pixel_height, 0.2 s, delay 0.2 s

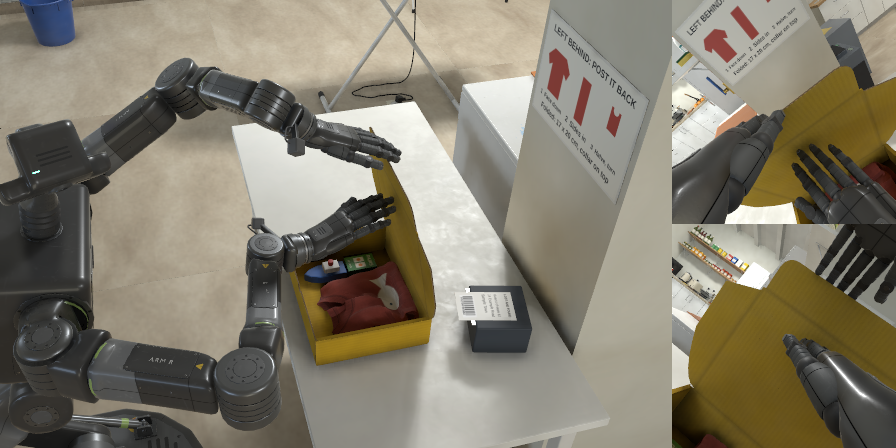R 48 1010 1100, 61 71 35, 62 -70 35, 30, tips 56 104 74, 27 144 97, 4 153 102, -18 145 98, -40 123 85. L 22 863 1112, 16 99 4, -95 16 -25, 29, tips 56 -104 74, 27 -144 97, 4 -153 102, -18 -145 98, -40 -123 85. Base. Camera 1187, 0 66 75, 100 0 0

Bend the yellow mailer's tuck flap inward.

R363239177500500500501t500500500i500500500m500500500r500500500l500500500 L346180320500500502498t500500500i499503503m500500501r500501501l500500500 B500500500
